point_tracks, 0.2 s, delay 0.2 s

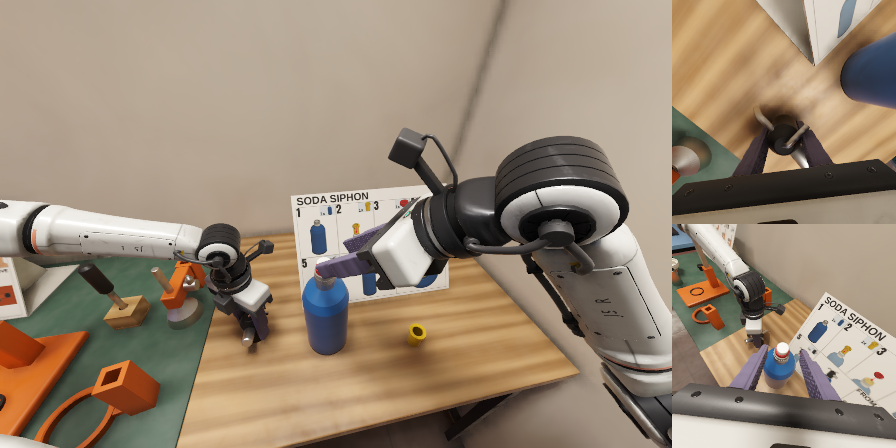R 5 53 359, -56 29 78, 62 -47 62, 58. L -195 245 533, 0 80 60, 89 27 -37, 49. Base. Camera 541, 0 -80 -60
0: (396.4, 238.5, 0.266)
1: (322.3, 270.8, 0.334)
2: (352.5, 243.1, 0.383)
10: (240.3, 295.0, 0.462)
11: (264.5, 332.4, 0.521)
12: (242.5, 319.7, 0.546)
base: (0.000, 0.000, 0.000)

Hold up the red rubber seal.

0: (389.3, 241.2, 0.275)
1: (318.1, 272.1, 0.343)
2: (348.0, 245.2, 0.392)
10: (240.3, 295.1, 0.462)
11: (262.8, 331.5, 0.522)
12: (244.0, 320.7, 0.544)
